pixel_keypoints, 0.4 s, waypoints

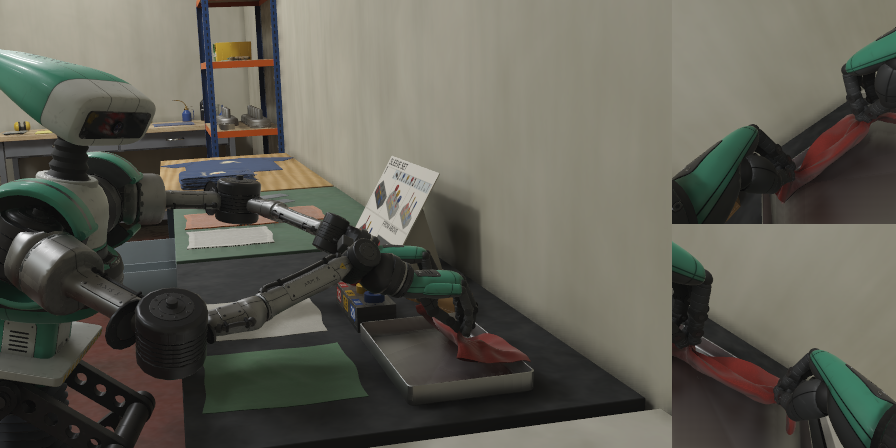R 205 169 1386, 43 84 32, 87 -48 8, 0, tips 17 43 123, 21 50 126, 6 49 125, -13 47 121, -27 49 109. L 175 139 1538, 48 88 3, -88 48 5, 0, tips 16 -40 125, 23 -49 125, 5 -50 127, -13 -47 121, -27 -48 109. Base. Camera 526, -5 -98 -19

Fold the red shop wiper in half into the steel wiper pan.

R576587498592684497606675498t504533480i498478489m499490495r500501500l500501500 L547549497567641498578635498t501477490i496512495m499508495r500500500l500500500 B500500500
